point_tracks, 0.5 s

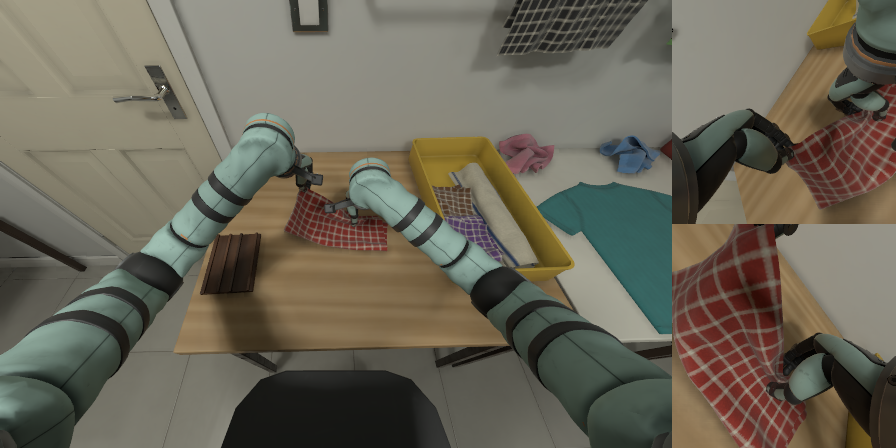R 44 -13 635, 2 71 70, -10 -69 71, 21, tips 13 24 104, 18 57 105, 4 58 105. L -73 -81 567, -2 62 78, -22 76 -61, 0, tips 12 -40 101, 18 -47 105, 4 -46 103. Base. Head 0 46. Camera 550, 0 -59 -81
0: (353.2, 179.0, 0.551)
1: (353.0, 223.3, 0.621)
2: (350.6, 212.6, 0.650)
3: (0.013, 0.024, 0.104)
4: (0.018, 0.057, 0.105)
5: (0.004, 0.058, 0.105)
10: (298.4, 142.6, 0.473)
11: (302.4, 190.9, 0.561)
12: (305.0, 185.1, 0.573)
13: (0.012, -0.040, 0.101)
14: (0.018, -0.047, 0.105)
15: (0.004, -0.046, 0.103)
base: (0.000, 0.000, 0.000)
head: (-0.001, 0.799)

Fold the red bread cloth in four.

0: (353.3, 177.5, 0.551)
1: (352.4, 219.7, 0.627)
2: (350.8, 212.2, 0.647)
3: (0.013, 0.029, 0.104)
4: (0.018, 0.048, 0.105)
5: (0.004, 0.050, 0.105)
13: (0.017, -0.061, 0.088)
14: (0.016, -0.026, 0.094)
15: (0.004, -0.039, 0.099)
